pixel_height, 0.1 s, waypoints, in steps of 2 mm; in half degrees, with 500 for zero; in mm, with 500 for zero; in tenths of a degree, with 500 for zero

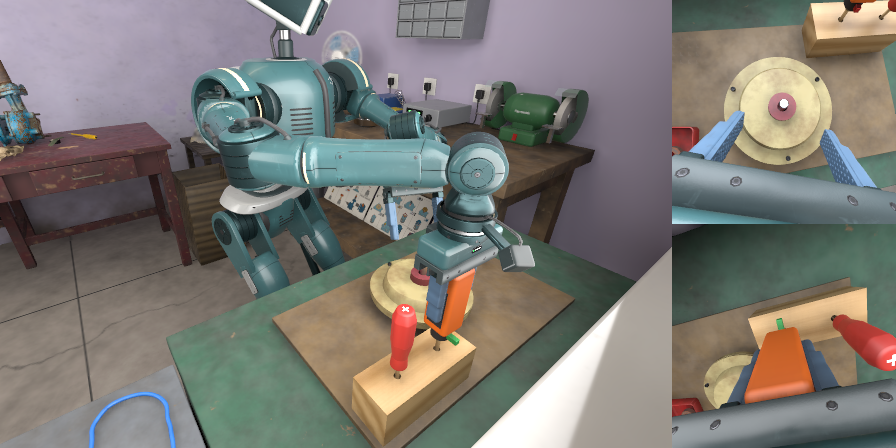R 161 338 385, 0 100 1, -82 0 -57, 42. L 168 353 623, 12 88 -46, -96 -1 -27, 90. Base. Camera 1272, 0 48 88, 100 -1 0

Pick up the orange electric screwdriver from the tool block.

R455264501499500501491 L421227468466527504500
